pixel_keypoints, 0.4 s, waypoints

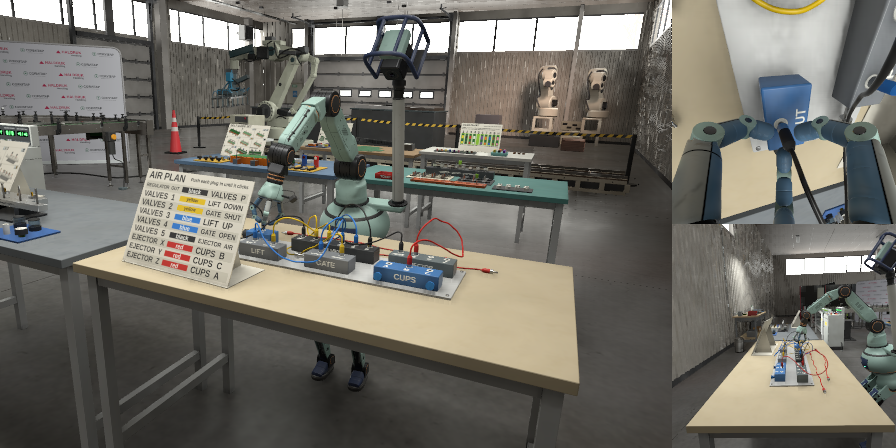R -254 1 1685, -26 96 8, -79 -16 -60, 25, tips 0 -21 133, 18 11 132, -18 11 133. Base. Camera 510, 3 -97 -25

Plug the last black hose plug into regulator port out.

R428448486432496496423498501t500500500i500500500m500500500
